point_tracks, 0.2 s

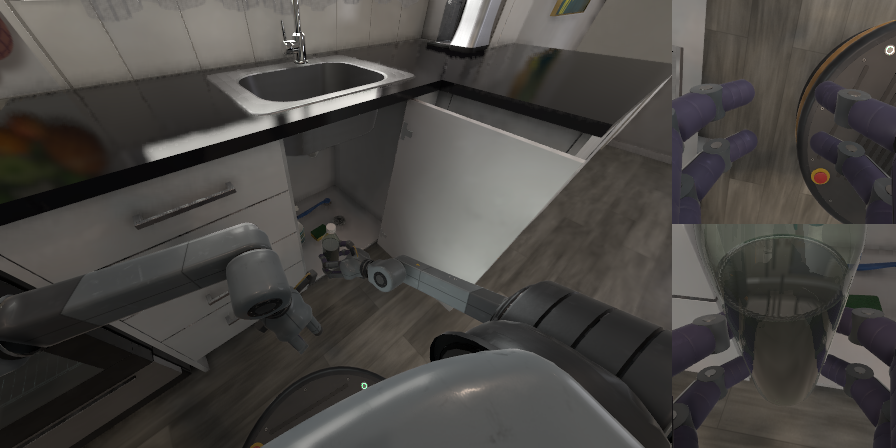R -20 122 863, -65 -11 75, 67 -53 51, 51, tips 22 -35 175, 22 35 175, -22 37 175, -22 -36 175. L -98 239 546, 5 56 82, 73 54 -42, 44, tips 22 32 176, 22 -32 176, -22 -31 176, -22 32 176. Camera 1105, 0 -69 -72
0: (352.0, 262.3, 0.773)
1: (323.4, 260.4, 0.845)
2: (336.0, 249.3, 0.881)
3: (0.022, -0.035, 0.175)
4: (0.022, 0.035, 0.175)
5: (-0.022, 0.037, 0.175)
6: (-0.022, -0.036, 0.175)
10: (282.6, 308.8, 0.448)
11: (303.6, 331.0, 0.533)
12: (286.2, 311.8, 0.560)
13: (0.022, 0.032, 0.176)
14: (0.022, -0.032, 0.176)
15: (-0.022, -0.031, 0.176)
16: (-0.022, 0.032, 0.176)

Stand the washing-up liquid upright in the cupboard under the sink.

0: (352.9, 261.2, 0.805)
1: (326.6, 258.3, 0.881)
2: (336.2, 249.8, 0.909)
3: (0.021, -0.015, 0.169)
4: (0.023, 0.006, 0.167)
5: (-0.022, 0.005, 0.165)
6: (-0.022, -0.004, 0.165)
10: (282.6, 309.0, 0.448)
11: (303.6, 331.1, 0.533)
12: (286.2, 311.9, 0.560)
15: (-0.022, -0.032, 0.176)
